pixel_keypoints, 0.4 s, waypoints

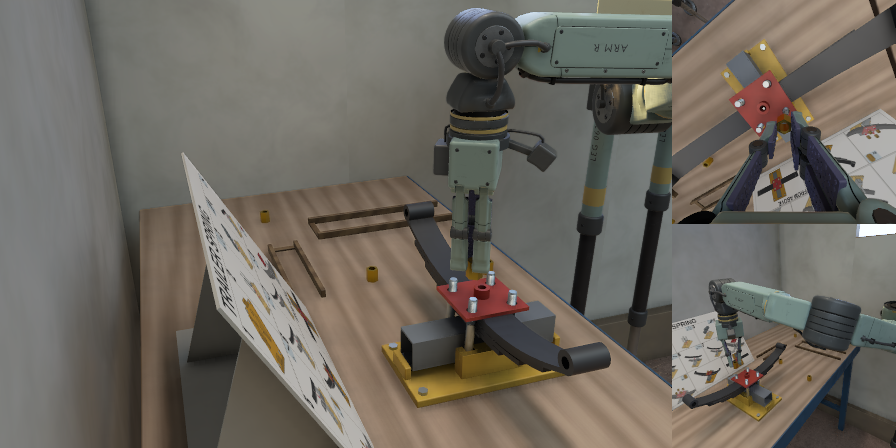R 164 35 775, 3 92 38, -31 37 -88, 17. Base. Camera 515, -3 -92 -39

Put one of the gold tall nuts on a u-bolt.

R640399498635535493633549502 B500500500
